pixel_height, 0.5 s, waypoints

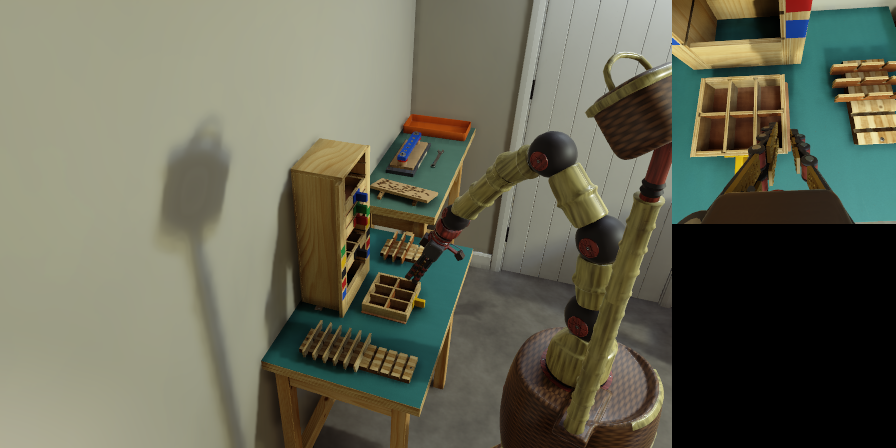R 226 1201 1450, -39 91 15, 38 1 93, 19. Base. Camera 1268, -2 56 82, 100 3 0

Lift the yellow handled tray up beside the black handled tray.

R411277049 B500500500
